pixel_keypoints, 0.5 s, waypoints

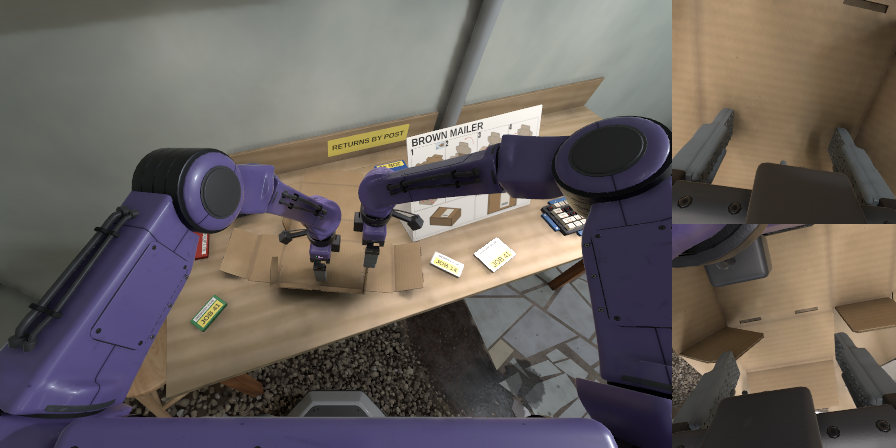R 87 54 747, 0 58 81, 9 -81 58, 94. L -35 101 815, 0 58 82, -9 81 -57, 94. Base. Head 0 55. Camera 1499, 0 -58 -82

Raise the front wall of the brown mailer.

R540443552533515548534464544 L485522513485582516489532509 B500500500
